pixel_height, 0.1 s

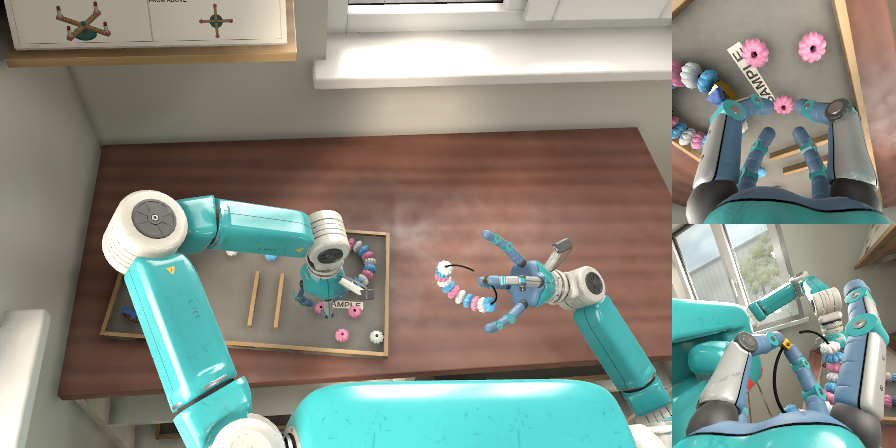R 285 856 490, -89 -42 -18, -46 81 37, 6, tips 0 -10 123, 76 0 122, 0 9 123, -76 0 122. L 15 1026 541, -1 100 1, 24 1 -97, 33, tips 0 23 123, 23 0 123, 0 -23 123, -23 0 124. Base. Camera 1080, 3 82 57, 100 -4 0

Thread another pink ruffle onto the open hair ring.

R488280224500500500494t500507496i499500500m500491495r501500500 L320302037500500500500t500500500i500500500m500500500r500500500 B500500500
